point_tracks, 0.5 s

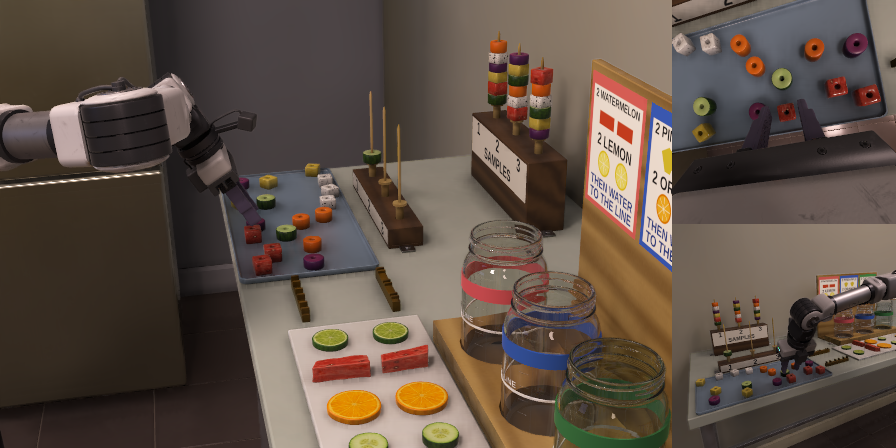R -136 -20 1574, 53 74 42, 19 38 -91, 37. Base. Camera 643, -4 -92 -39
0: (206.1, 152.4, 1.524)
1: (247.8, 204.0, 1.600)
2: (251.7, 217.1, 1.548)
base: (0.000, 0.000, 0.000)

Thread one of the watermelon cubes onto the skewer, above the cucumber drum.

0: (206.8, 159.0, 1.528)
1: (248.3, 210.4, 1.603)
2: (252.1, 223.6, 1.551)
